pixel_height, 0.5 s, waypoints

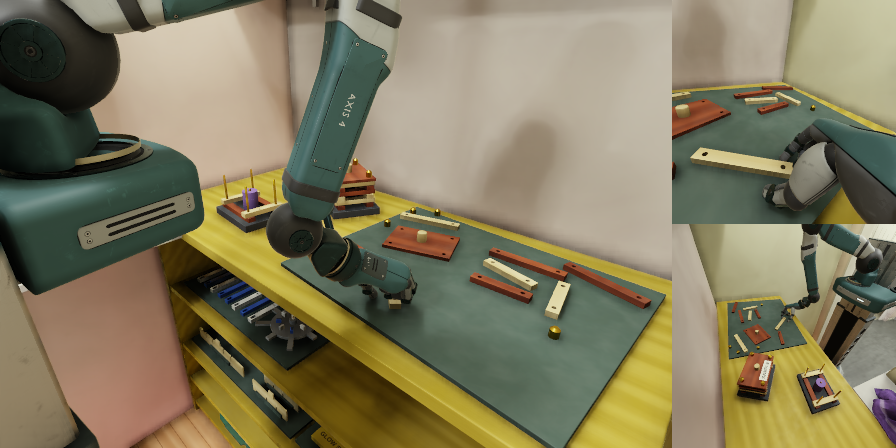R 86 399 566, 15 85 50, 96 -1 -27, 24, tips 15 20 124, 15 73 125, 6 44 74. Base. Camera 424, 0 42 91, 100 1 0

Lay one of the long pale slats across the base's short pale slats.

R376294026500499500501t500500500i500500500m500500499 B500500500
